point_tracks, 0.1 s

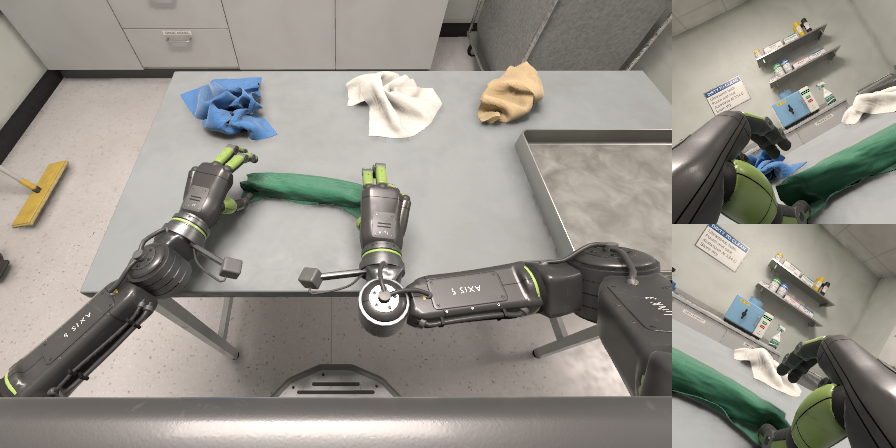R 57 -51 587, -2 -33 94, 12 -94 -33, 54, tips 16 15 124, 24 85 126, 6 85 125, -10 40 66, -21 39 60. L -165 -82 606, 32 -28 91, -11 94 33, 56, tips 17 -15 124, 24 -85 125, 6 -85 125, -10 -40 66, -21 -39 60. Base. Head 0 58. Camera 1326, 0 -53 -85
0: (375.5, 214.8, 0.474)
1: (363.4, 214.0, 0.599)
2: (369.7, 174.1, 0.575)
3: (0.016, 0.015, 0.124)
4: (0.024, 0.085, 0.126)
5: (0.006, 0.085, 0.125)
6: (-0.010, 0.040, 0.066)
7: (-0.021, 0.039, 0.060)
10: (202.2, 190.9, 0.497)
11: (245.9, 198.3, 0.618)
12: (246.9, 158.4, 0.593)
13: (0.017, -0.015, 0.124)
14: (0.024, -0.085, 0.125)
15: (0.006, -0.085, 0.125)
16: (-0.010, -0.040, 0.066)
17: (-0.021, -0.039, 0.060)
base: (0.000, 0.000, 0.000)
head: (-0.002, 1.013)

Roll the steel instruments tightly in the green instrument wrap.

0: (376.4, 218.2, 0.466)
1: (363.2, 223.9, 0.596)
2: (371.5, 169.3, 0.564)
3: (0.015, -0.010, 0.121)
4: (0.024, 0.086, 0.126)
5: (0.006, 0.086, 0.125)
7: (-0.021, 0.039, 0.059)
10: (198.1, 192.7, 0.490)
11: (242.9, 206.8, 0.615)
12: (244.3, 153.4, 0.584)
13: (0.015, 0.009, 0.121)
14: (0.024, -0.087, 0.125)
15: (0.006, -0.086, 0.125)
17: (-0.022, -0.039, 0.059)
